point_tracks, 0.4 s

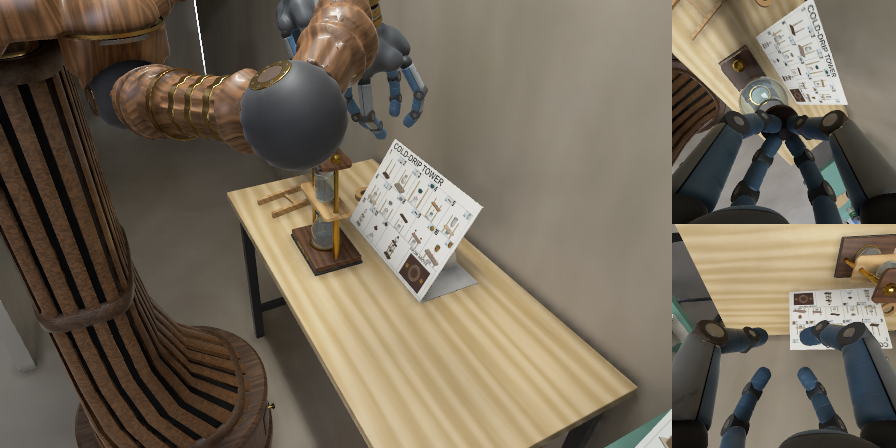R 99 -202 944, 27 75 60, 38 -66 65, 62, tips 0 -41 178, 41 0 178, 0 41 179, -40 1 179. L -32 -371 1171, 33 79 52, 75 -56 36, 16, tips 0 19 179, 18 0 178, 1 -17 178, -17 -1 179. Base. Camera 1642, 0 -82 -58
0: (372.6, 58.7, 0.872)
1: (379.4, 129.5, 0.917)
2: (392.9, 107.4, 0.971)
3: (0.000, -0.041, 0.178)
4: (0.041, 0.000, 0.178)
5: (0.000, 0.041, 0.179)
6: (-0.040, 0.001, 0.179)
10: (303.0, 17.1, 1.108)
11: (327.1, 64.3, 1.177)
12: (315.7, 71.0, 1.164)
13: (0.000, 0.019, 0.179)
14: (0.018, 0.000, 0.178)
15: (0.001, -0.017, 0.178)
16: (-0.017, -0.001, 0.179)
base: (0.000, 0.000, 0.000)

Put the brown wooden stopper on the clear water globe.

0: (372.4, 58.5, 0.872)
1: (379.3, 129.4, 0.917)
2: (392.8, 107.2, 0.971)
4: (0.041, 0.000, 0.179)
5: (0.000, 0.040, 0.179)
10: (298.6, 32.4, 1.125)
11: (324.0, 77.5, 1.189)
12: (317.6, 82.0, 1.183)
13: (0.000, 0.009, 0.174)
14: (0.005, 0.001, 0.171)
15: (0.000, -0.004, 0.170)
16: (-0.003, -0.001, 0.171)
